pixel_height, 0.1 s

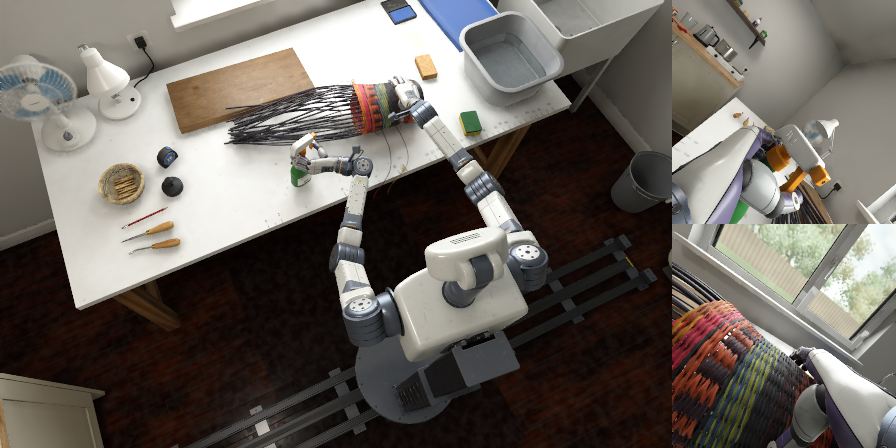R 216 1451 1131, -18 90 39, -23 -43 88, 96, tips 14 -33 110, 21 120 115, 4 120 117, -13 117 115, -29 111 98. L -125 1383 886, -69 0 73, 72 14 68, 48, tips 15 -13 124, 20 -76 125, 4 -76 125, -12 -77 122, -27 -92 108. Base. Camera 1580, 0 92 40, 100 0 0

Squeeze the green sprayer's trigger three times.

R394100124499500500500t501503502i500496502m500497501r500497501l500501500 L300145198499500500495t500493500i501502500m500500500r500505500l499501501 B500500500
